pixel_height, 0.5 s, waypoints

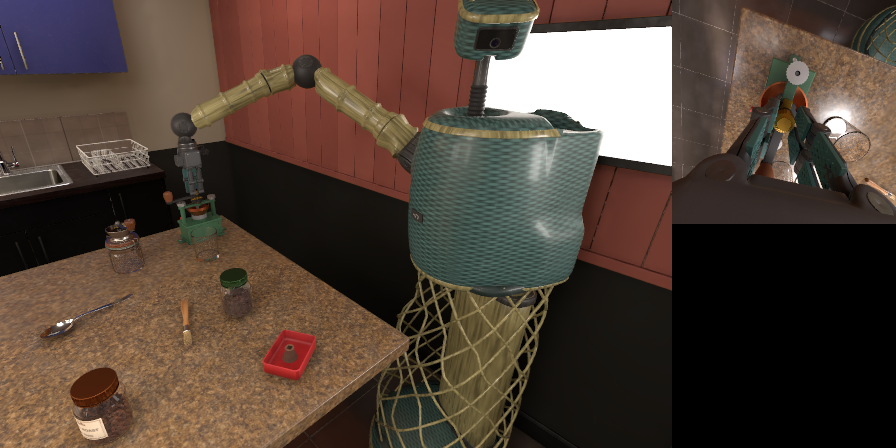R -534 437 1290, 0 100 0, 68 0 -73, 24. Base. Camera 637, 0 41 91, 100 0 0

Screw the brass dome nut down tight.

R194187199500467500515 B500500500
